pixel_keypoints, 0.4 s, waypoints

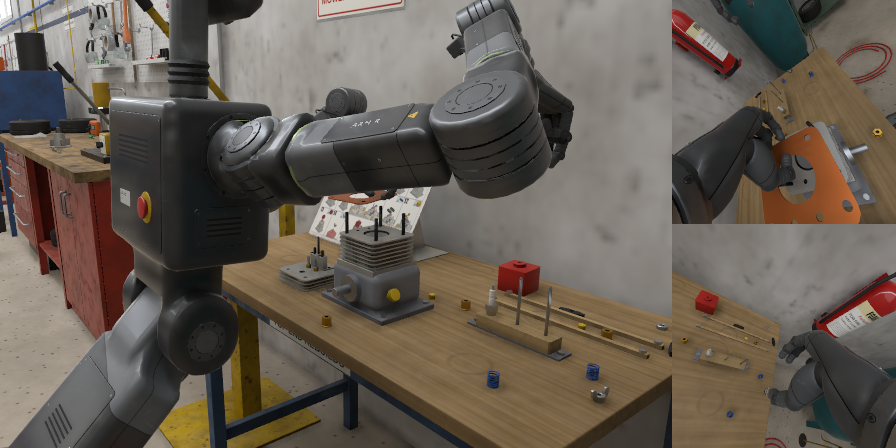R 300 -100 871, 0 97 24, 93 -9 36, 51, tips 15 14 124, 23 80 126, 6 79 125, -10 41 66, -21 39 60. L 89 -52 1194, 1 97 25, -72 -16 68, 12, tips 16 -28 109, 18 -65 110, 6 -45 63, -11 -43 56, -22 -42 51. Base. Camera 1233, -1 -97 -24

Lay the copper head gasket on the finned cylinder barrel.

R698282500673404500709399500t500500500i500501500m500501500r500500500l500500500 L555393477551478474558481479t504475483i505524485m500500500r500500500l501500500 B500500500
